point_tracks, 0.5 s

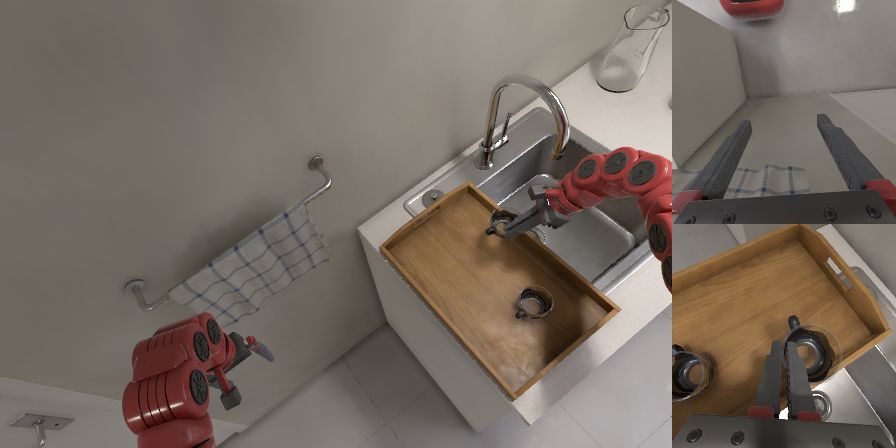R 402 17 953, -40 45 80, 3 -87 50, 6. L -168 284 799, 20 49 85, -81 57 -14, 80. Camera 1924, -20 -49 -85
0: (551.7, 205.2, 0.857)
1: (510.0, 235.1, 0.947)
2: (508.0, 225.4, 0.959)
10: (221.5, 356.0, 0.697)
11: (226.5, 385.9, 0.792)
12: (269.8, 353.6, 0.806)

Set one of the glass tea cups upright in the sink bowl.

0: (595.7, 189.6, 0.840)
1: (546.9, 207.4, 0.948)
2: (551.0, 198.7, 0.956)
10: (221.7, 355.8, 0.698)
11: (226.7, 385.6, 0.792)
12: (269.9, 353.4, 0.806)
